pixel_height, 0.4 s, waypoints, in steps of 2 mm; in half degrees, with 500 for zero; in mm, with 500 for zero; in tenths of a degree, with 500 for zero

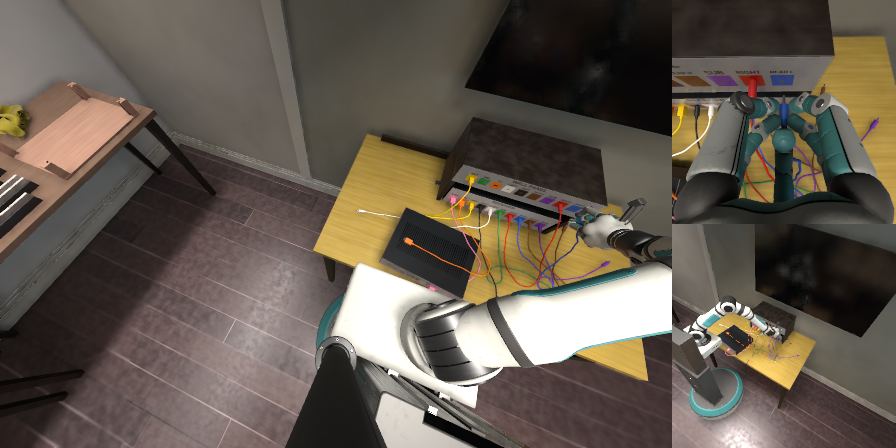R 806 669 317, 27 70 66, 33 58 -75, 20, tips 0 -23 147, 22 -7 147, 9 7 144, 12 -17 93, -9 -6 143. Base. Camera 1638, 0 91 42, 100 0 0

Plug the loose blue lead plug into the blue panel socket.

R577220480500500500485t500500500i500501499m488490491r500500501l513508489 B500500500
